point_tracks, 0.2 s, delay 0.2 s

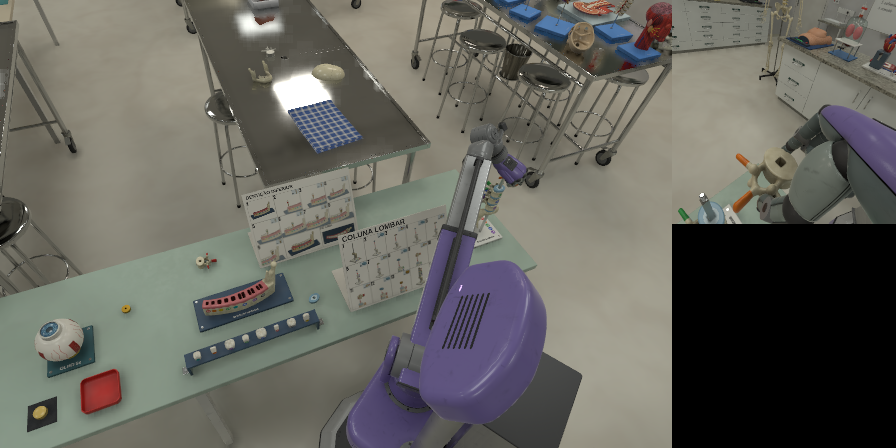R 596 -153 1450, 26 34 90, 75 52 -41, 27, tips 15 13 122, 15 75 123, 7 33 70, -8 29 64, -17 31 57. Base. Camera 1390, 3 -65 -76
0: (516.2, 160.9, 1.342)
1: (505.5, 174.3, 1.460)
2: (518.2, 181.0, 1.441)
3: (0.015, 0.013, 0.122)
4: (0.015, 0.075, 0.123)
5: (0.007, 0.033, 0.070)
6: (-0.008, 0.029, 0.064)
7: (-0.017, 0.031, 0.057)
base: (0.000, 0.000, 0.000)

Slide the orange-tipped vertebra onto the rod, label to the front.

0: (522.1, 159.5, 1.343)
1: (513.6, 174.0, 1.458)
2: (522.0, 178.7, 1.445)
3: (0.016, 0.034, 0.118)
4: (0.018, 0.048, 0.118)
5: (0.007, 0.032, 0.071)
6: (-0.008, 0.029, 0.063)
7: (-0.016, 0.030, 0.058)
